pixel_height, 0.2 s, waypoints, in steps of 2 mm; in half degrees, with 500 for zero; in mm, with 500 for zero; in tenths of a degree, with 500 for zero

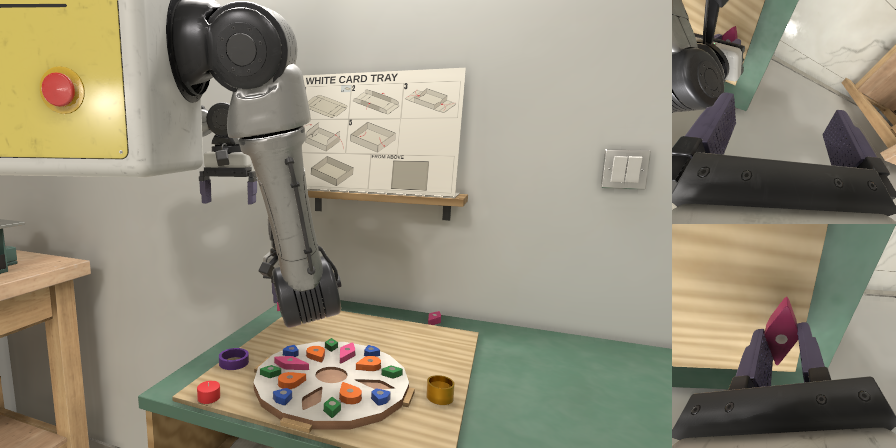R -116 360 1015, 0 100 0, -99 0 12, 29. L -243 124 1010, 0 100 0, -100 0 6, 94. Base. Camera 1290, 0 18 98, 100 -1 0

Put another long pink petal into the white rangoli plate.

R288301468499499500471 L228197583 B500500500
